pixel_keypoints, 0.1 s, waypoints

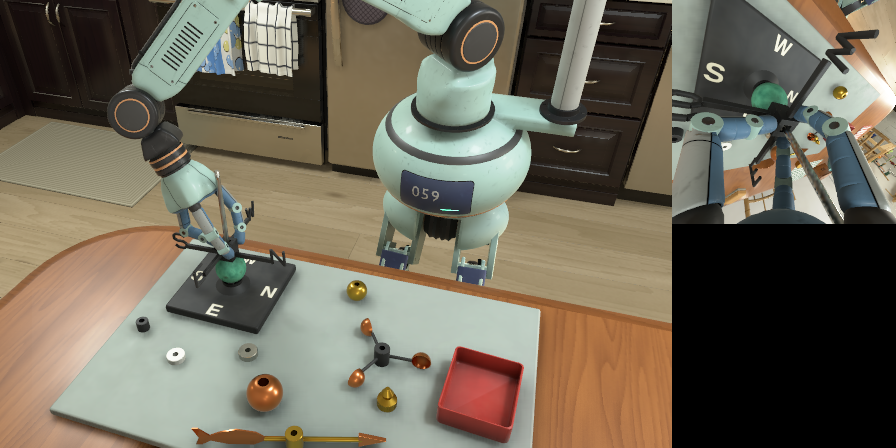R -181 32 982, 46 80 38, 83 -23 -51, 24, tips 0 -17 133, 18 9 150, -19 10 151. Base. Camera 720, -1 -81 -59

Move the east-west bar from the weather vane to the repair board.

R348428492383521489395516497t500500500i492497497m509496497 B500500500
